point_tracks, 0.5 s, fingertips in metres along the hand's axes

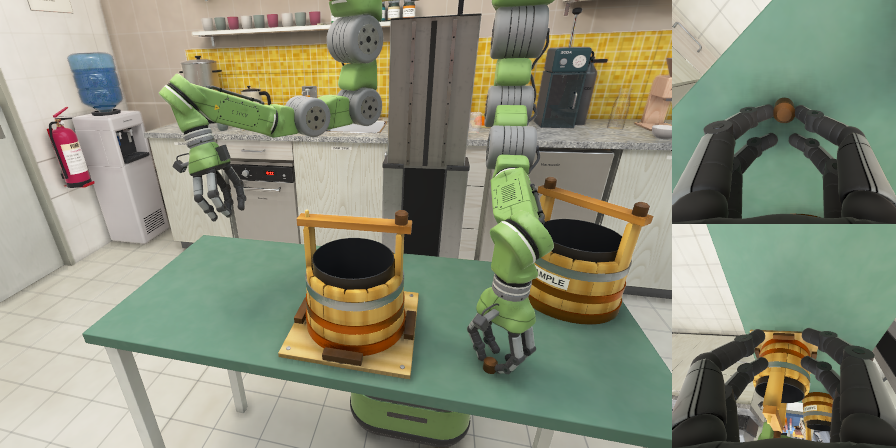R -245 -33 851, 30 93 22, 27 -30 91, 40, tips 19 -28 146, 18 28 147, -18 28 146, -18 -28 146. L 307 252 721, 3 90 43, -58 -34 75, 20, tips 18 18 146, 18 -18 146, -18 -15 145, -18 14 145. Base. Camera 1370, -4 -90 -43
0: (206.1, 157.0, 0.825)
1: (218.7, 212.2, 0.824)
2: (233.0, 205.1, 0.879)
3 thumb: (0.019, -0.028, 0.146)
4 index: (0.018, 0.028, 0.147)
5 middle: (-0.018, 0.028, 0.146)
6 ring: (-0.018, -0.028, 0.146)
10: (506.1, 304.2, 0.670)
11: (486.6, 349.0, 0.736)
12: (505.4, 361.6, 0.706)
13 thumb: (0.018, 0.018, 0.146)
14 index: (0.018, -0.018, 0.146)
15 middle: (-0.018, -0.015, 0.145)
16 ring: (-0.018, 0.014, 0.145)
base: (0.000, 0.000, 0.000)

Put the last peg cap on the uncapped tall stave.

0: (206.1, 157.0, 0.825)
1: (218.8, 212.2, 0.824)
2: (233.0, 205.1, 0.878)
3 thumb: (0.019, -0.027, 0.146)
10: (501.7, 276.5, 0.646)
11: (486.0, 327.9, 0.706)
12: (496.9, 334.6, 0.689)
13 thumb: (0.018, -0.007, 0.135)
14 index: (0.018, 0.016, 0.129)
15 middle: (-0.018, 0.013, 0.130)
16 ring: (-0.018, -0.015, 0.130)
